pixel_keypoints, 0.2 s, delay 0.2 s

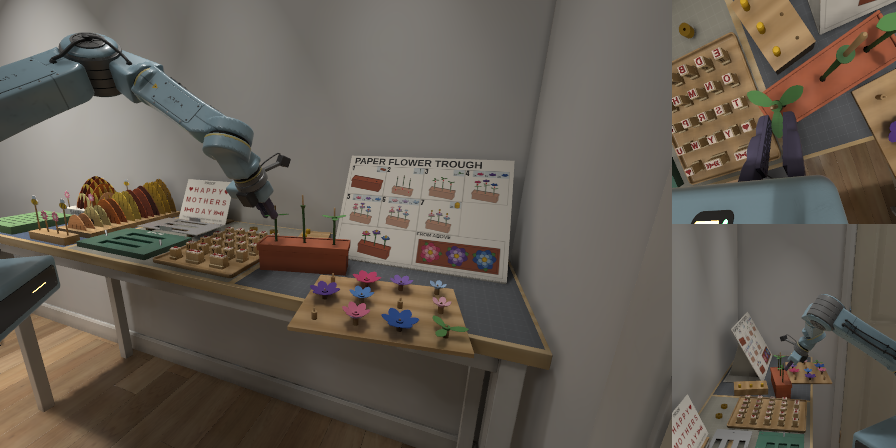R -152 -25 713, 28 69 67, 86 14 -49, 14. Camera 1084, 2 -97 -26

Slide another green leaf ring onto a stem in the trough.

R411422500427480505442484495
